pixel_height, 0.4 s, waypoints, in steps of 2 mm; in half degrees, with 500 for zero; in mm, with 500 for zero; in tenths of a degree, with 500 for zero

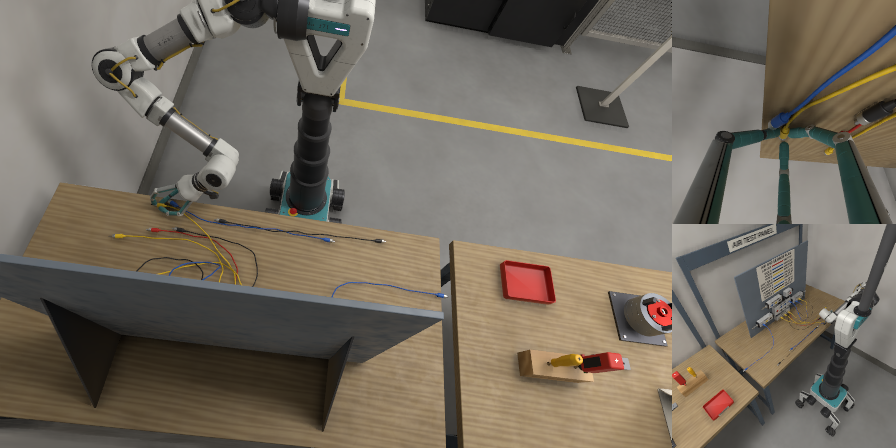R -428 1149 603, -73 68 -4, -25 -33 -91, 14, tips 0 -12 200, 9 7 198, -13 8 199. Base. Camera 1964, 12 89 44, 99 -13 0

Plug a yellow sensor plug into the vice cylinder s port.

R159203408500500500486t500502500i494491497m500500500
